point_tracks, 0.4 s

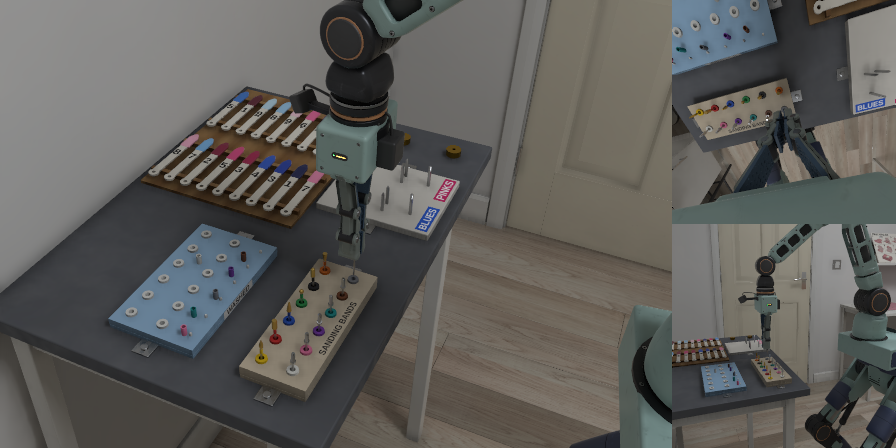R 20 21 957, -2 79 61, 42 -55 72, 3. Base. Camera 686, 2 -79 -61
0: (355.1, 158.9, 0.883)
1: (347.4, 245.6, 0.948)
2: (354.9, 235.0, 0.965)
base: (0.000, 0.000, 0.000)

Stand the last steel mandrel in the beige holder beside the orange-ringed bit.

0: (354.7, 169.1, 0.892)
1: (347.5, 253.6, 0.958)
2: (354.0, 244.4, 0.973)
